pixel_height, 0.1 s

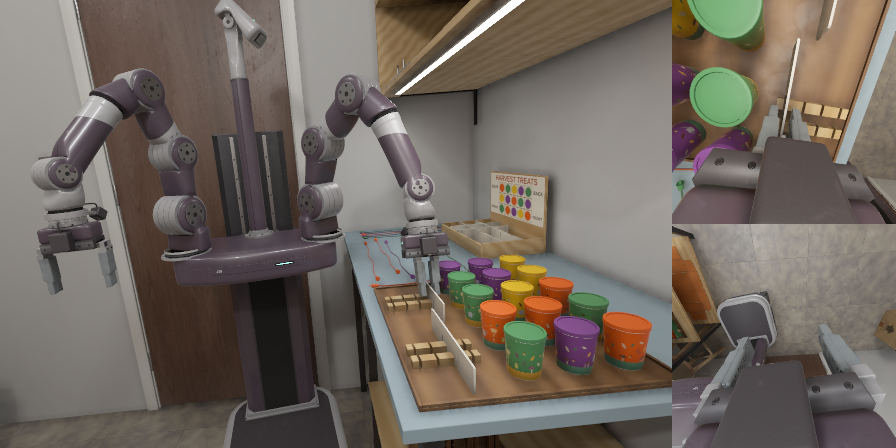R -541 217 676, 0 100 0, -99 0 -17, 94. L 180 308 718, 1 96 -28, -100 0 -3, 18. Base. Camera 347, -2 20 98, 100 8 0

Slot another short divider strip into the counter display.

R082282129500500500500 L428289038500500500486 B500500500
